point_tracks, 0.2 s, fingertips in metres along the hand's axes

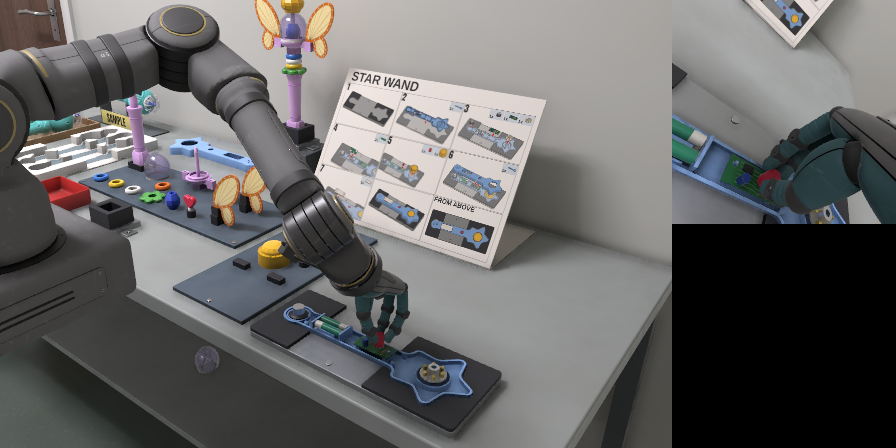R 58 144 841, -1 91 42, 81 -25 54, 6, tips 12 28 104, 21 46 106, 5 47 106. Base. Camera 527, 0 -90 -43
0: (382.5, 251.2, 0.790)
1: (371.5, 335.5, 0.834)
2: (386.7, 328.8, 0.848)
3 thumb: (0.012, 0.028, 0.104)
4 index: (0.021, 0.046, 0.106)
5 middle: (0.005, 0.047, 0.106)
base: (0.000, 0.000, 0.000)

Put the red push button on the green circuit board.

0: (382.3, 253.5, 0.791)
1: (373.1, 336.7, 0.837)
2: (384.8, 331.6, 0.848)
3 thumb: (0.013, 0.034, 0.103)
4 index: (0.020, 0.043, 0.105)
5 middle: (0.005, 0.044, 0.105)
